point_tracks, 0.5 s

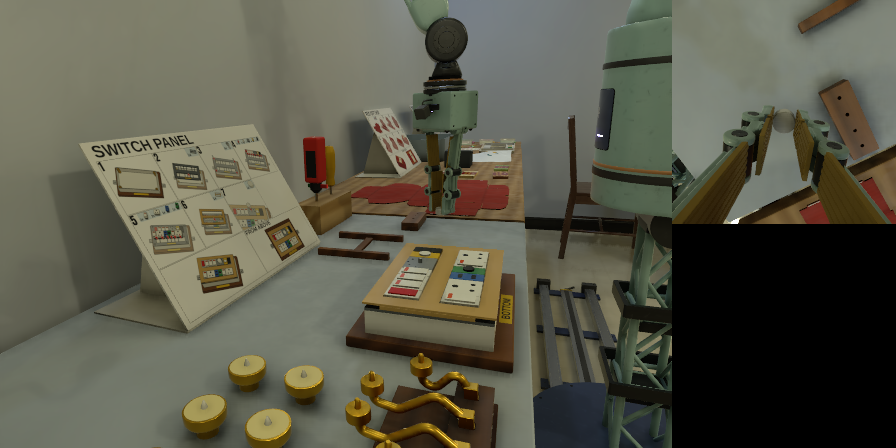R 241 -50 1010, 4 96 27, -52 -21 83, 25. Base. Camera 304, -5 -96 -26
0: (442.2, 147.6, 0.977)
1: (448.3, 202.5, 0.991)
2: (433.8, 199.2, 1.028)
base: (0.000, 0.000, 0.000)

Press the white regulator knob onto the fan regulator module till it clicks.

0: (436.1, 141.4, 0.850)
1: (442.3, 204.0, 0.867)
2: (428.5, 201.1, 0.897)
